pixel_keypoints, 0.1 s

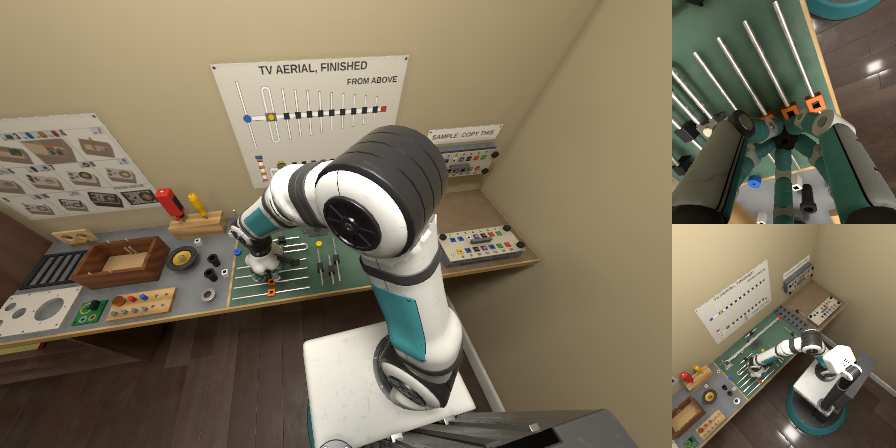R -212 153 746, -4 58 81, -94 25 -23, 18, tips 0 -16 146, 16 -6 146, 11 14 146, -11 14 145, -16 -5 146. Base. Camera 757, 0 -64 -77

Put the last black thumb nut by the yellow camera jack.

R448538505456563502450566507t500517490i477510484m484479483r516482485l524505484 B500500500
